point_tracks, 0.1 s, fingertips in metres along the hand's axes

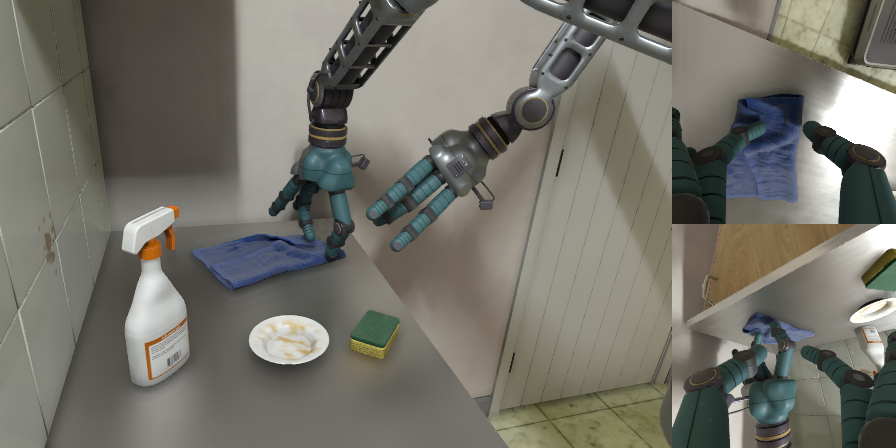R 110 -28 1074, -76 56 32, -19 28 -94, 58, tips 0 -44 232, 37 164 207, 0 42 235, -37 164 206. L -37 34 1185, -8 90 42, 58 38 -72, 64, tips 0 48 232, 37 -164 206, 0 -44 235, -37 -162 209. Camera 553, 5 -92 -39
0: (432.0, 177.0, 1.035)
1: (387.9, 205.6, 1.111)
2: (384.4, 214.9, 1.038)
3 thumb: (0.000, -0.044, 0.232)
4 index: (0.037, 0.164, 0.207)
5 middle: (0.000, 0.042, 0.235)
6 ring: (-0.037, 0.164, 0.206)
10: (322.8, 190.4, 1.135)
11: (329.6, 244.7, 1.155)
12: (310.0, 230.5, 1.215)
13 thumb: (0.000, 0.048, 0.232)
14 index: (0.037, -0.164, 0.206)
15 middle: (0.000, -0.044, 0.235)
16 ring: (-0.037, -0.162, 0.209)

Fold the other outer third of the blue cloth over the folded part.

0: (431.9, 177.1, 1.035)
1: (387.8, 205.6, 1.111)
2: (384.3, 214.9, 1.038)
10: (322.2, 190.5, 1.135)
11: (327.4, 243.7, 1.160)
12: (310.2, 230.9, 1.213)
13 thumb: (0.000, 0.042, 0.232)
14 index: (0.037, -0.163, 0.206)
15 middle: (0.000, -0.039, 0.235)
16 ring: (-0.037, -0.164, 0.207)
